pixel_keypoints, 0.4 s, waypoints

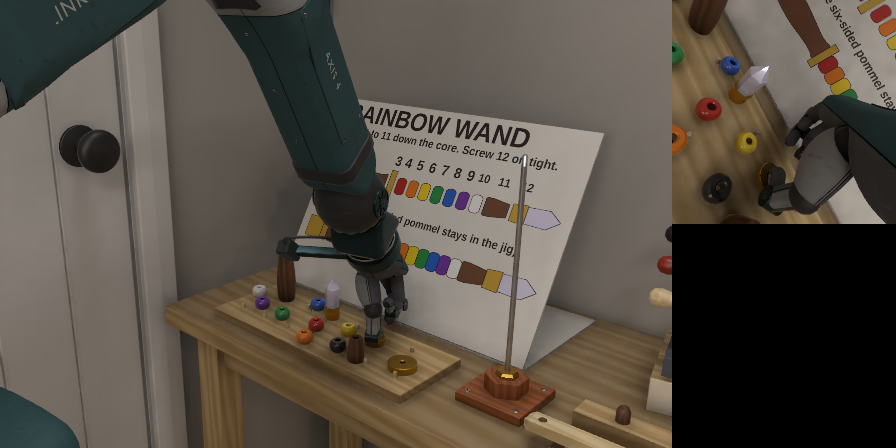R 63 139 931, 10 96 27, 37 -28 89, 19, tips 17 23 105, 17 71 108, 6 43 74. Camera 434, 0 -95 -31

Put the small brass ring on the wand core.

R551541472552690470564668475t499498503i500501500m500500500
